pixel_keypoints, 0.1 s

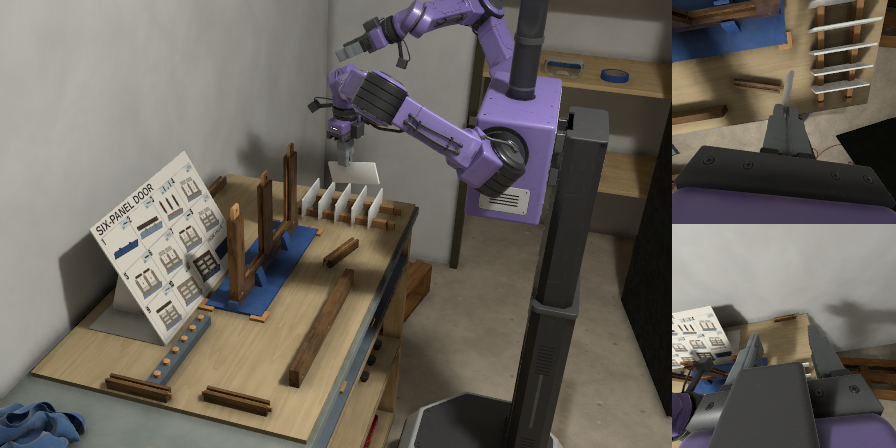R 25 -450 2003, -85 28 45, 29 -46 84, 60. L 23 -162 1945, -1 83 55, 59 -44 68, 5. Base. Camera 1924, 3 -87 -49

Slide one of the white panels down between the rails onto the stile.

R548214500 L492328476491396471489399472 B500500500
